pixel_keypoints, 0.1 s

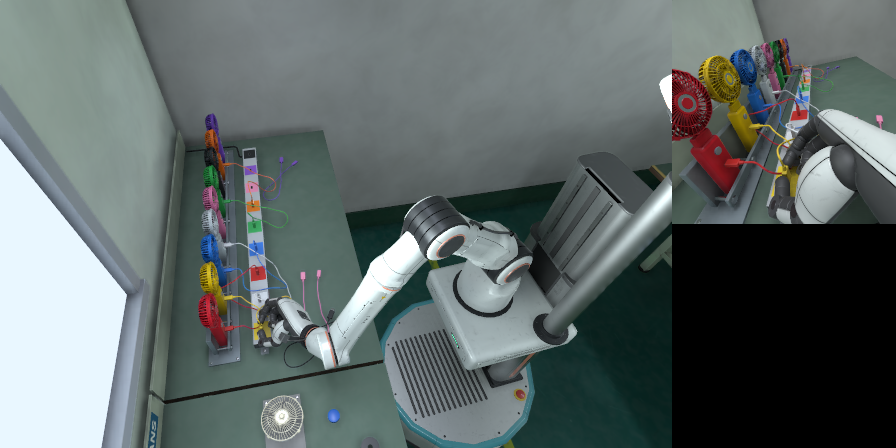R -225 306 1174, -75 45 48, -7 -78 62, 4, tips 24 48 154, 25 86 156, 9 61 101, -14 58 89, -31 56 82. Base. Camera 1137, -1 -64 -77

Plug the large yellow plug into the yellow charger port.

R451630494421660489422644494t500495501i499503500m500500503r500500503l500500501 B500500500
